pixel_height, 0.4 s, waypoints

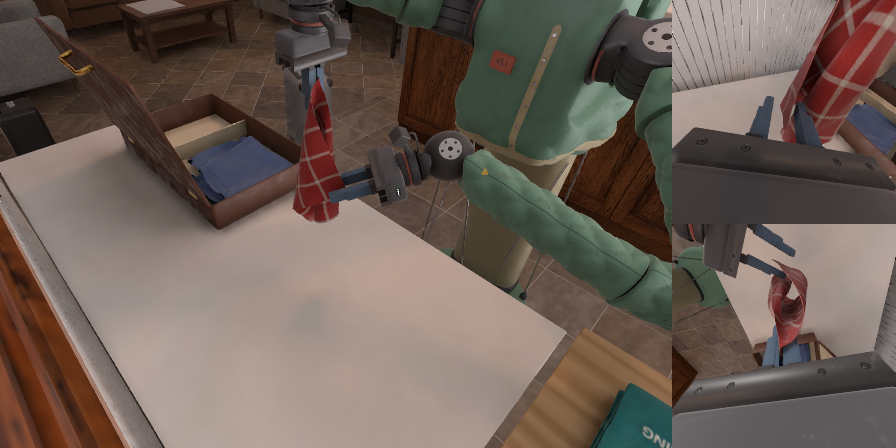R -35 314 658, 0 100 0, -73 0 -69, 2. L 5 450 592, -95 30 -8, -9 0 100, 29. Base. Camera 736, 1 67 74, 100 -1 0

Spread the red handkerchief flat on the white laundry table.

R312102423500500500498 L325192281500500500500 B500500500
